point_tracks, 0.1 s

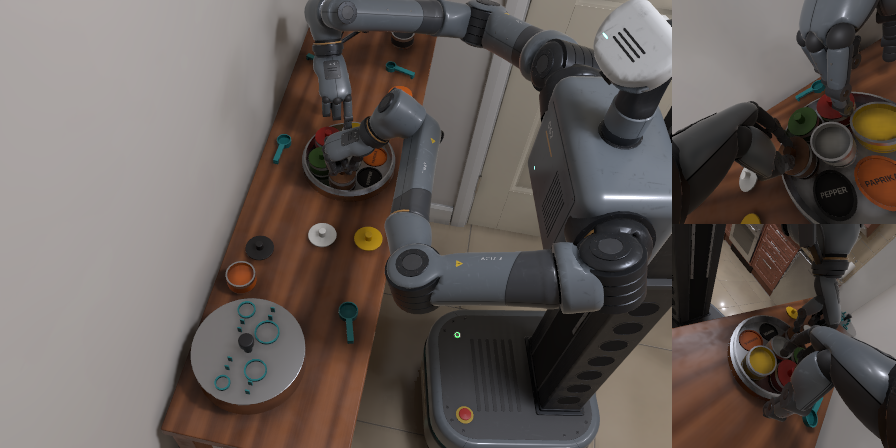R 7 -247 1527, -1 55 83, 15 82 -55, 50, tips 16 1 124, 28 91 125, 6 44 75, -13 40 66. L 12 -118 1461, -1 56 83, 100 3 0, 2, tips 16 -33 123, 24 -58 124, 6 -45 64, -14 -42 57. Base. Camera 1209, 0 -56 -83
0: (339.3, 72.4, 1.427)
1: (335.8, 100.7, 1.546)
2: (340.6, 123.9, 1.507)
3: (0.016, 0.001, 0.124)
4: (0.028, 0.091, 0.125)
5: (0.006, 0.044, 0.075)
6: (-0.013, 0.040, 0.066)
10: (342.1, 129.6, 1.361)
11: (345.9, 167.8, 1.461)
12: (335.7, 167.4, 1.461)
13: (0.016, -0.033, 0.123)
14: (0.024, -0.058, 0.124)
15: (0.006, -0.045, 0.064)
16: (-0.014, -0.042, 0.057)
base: (0.000, 0.000, 0.000)

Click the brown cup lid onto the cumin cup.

0: (338.5, 72.6, 1.428)
1: (335.2, 100.8, 1.547)
2: (340.1, 124.1, 1.509)
3: (0.016, 0.000, 0.124)
4: (0.028, 0.092, 0.125)
5: (0.006, 0.044, 0.074)
10: (341.9, 134.1, 1.373)
11: (345.6, 171.8, 1.472)
12: (336.3, 171.6, 1.473)
13: (0.022, -0.048, 0.118)
14: (0.023, -0.044, 0.118)
16: (-0.013, -0.042, 0.056)
